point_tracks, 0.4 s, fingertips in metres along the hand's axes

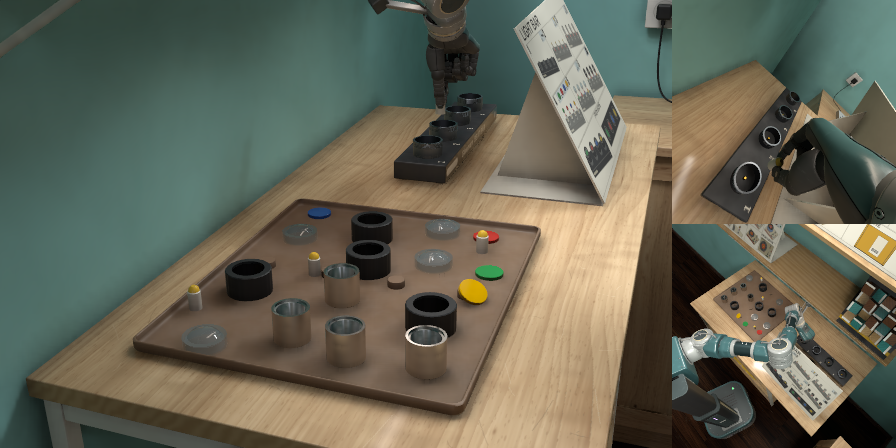R 179 -212 1418, 4 92 39, 31 -38 87, 4, tips 16 33 124, 17 57 125, 6 45 62, -10 43 55, -22 42 51. Base. Camera 494, -3 -92 -39
0: (442.9, 24.4, 1.371)
1: (440.5, 98.5, 1.407)
2: (443.3, 94.9, 1.428)
3 thumb: (0.016, 0.033, 0.124)
4 index: (0.017, 0.057, 0.125)
5 middle: (0.006, 0.045, 0.062)
6 ring: (-0.010, 0.043, 0.055)
7 little: (-0.022, 0.042, 0.051)
base: (0.000, 0.000, 0.000)

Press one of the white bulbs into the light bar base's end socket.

0: (453.5, 14.8, 1.459)
1: (450.7, 84.5, 1.498)
2: (453.5, 81.8, 1.515)
3 thumb: (0.018, 0.048, 0.119)
4 index: (0.018, 0.043, 0.120)
6 ring: (-0.010, 0.043, 0.056)
